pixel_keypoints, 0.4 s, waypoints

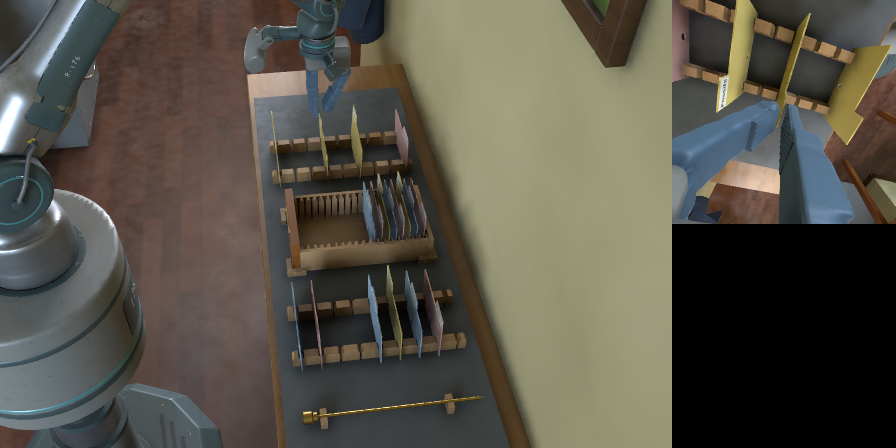R -36 -233 1483, -2 69 73, -99 9 -10, 8. Base. Camera 1041, 1 -69 -73

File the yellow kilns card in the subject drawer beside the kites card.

R484270518493342517476344517
